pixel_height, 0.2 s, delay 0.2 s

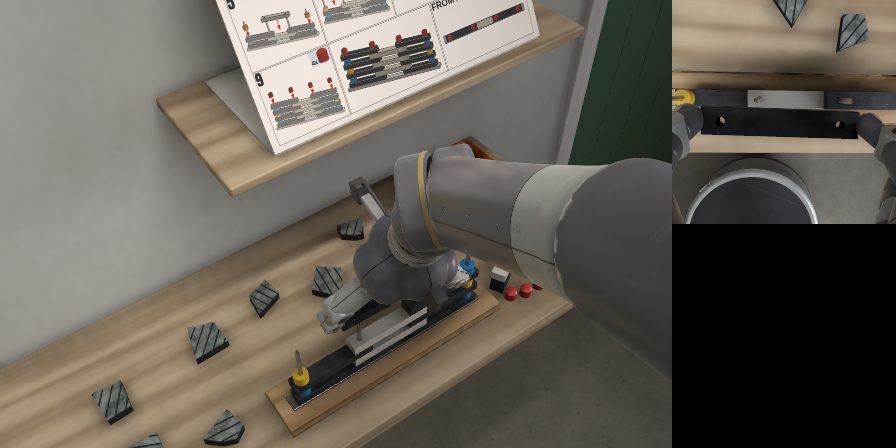R 19 675 530, -18 92 35, 85 -2 52, 119, tips 0 -75 176, 30 100 174, 0 68 178, -30 106 172. Base. Camera 847, -4 72 70, 100 6 0

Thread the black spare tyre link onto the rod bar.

R330317159500497500485t500511502i500500500m500483501r500502499 B500500500
